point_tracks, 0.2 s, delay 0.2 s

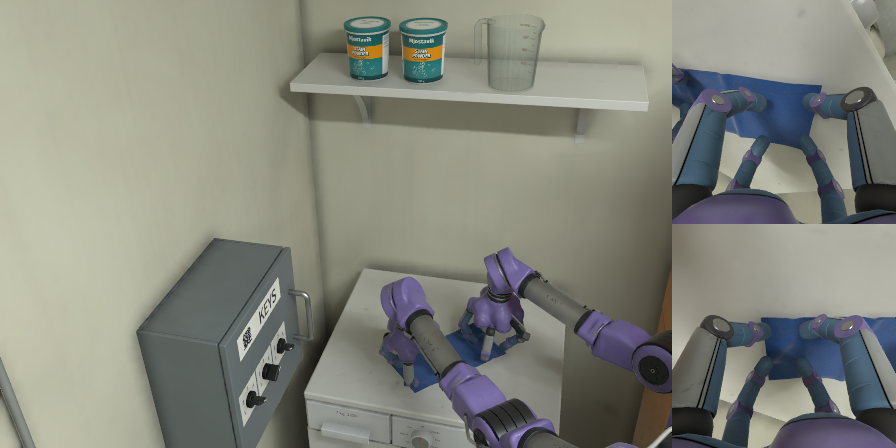R 390 302 1821, 1 74 67, -95 -21 24, 52, tips 0 -37 179, 39 1 178, 0 35 179, -35 0 179. L 199 343 1743, 20 67 72, -24 74 -63, 70, tips 0 46 180, 44 0 179, 0 -44 179, -44 0 179. Camera 2087, -6 -86 -51
0: (494.1, 310.2, 1.740)
1: (501.6, 344.4, 1.812)
2: (473.4, 337.4, 1.829)
3: (0.000, -0.037, 0.179)
4: (0.039, 0.001, 0.178)
5: (0.000, 0.035, 0.179)
6: (-0.035, 0.000, 0.179)
10: (410.6, 336.0, 1.656)
11: (413.4, 379.4, 1.714)
12: (419.5, 347.4, 1.771)
13: (0.000, 0.046, 0.180)
14: (0.044, 0.000, 0.179)
15: (0.000, -0.044, 0.179)
16: (-0.044, 0.000, 0.179)

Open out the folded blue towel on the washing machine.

0: (494.6, 309.2, 1.745)
1: (504.2, 344.1, 1.816)
2: (470.9, 335.6, 1.836)
3: (0.000, -0.043, 0.179)
4: (0.052, 0.000, 0.179)
5: (0.000, 0.043, 0.179)
6: (-0.043, 0.000, 0.179)
10: (411.6, 335.0, 1.657)
11: (410.5, 382.8, 1.706)
12: (418.0, 345.4, 1.777)
13: (0.000, 0.054, 0.179)
14: (0.054, 0.000, 0.179)
15: (0.000, -0.054, 0.179)
16: (-0.054, 0.000, 0.179)
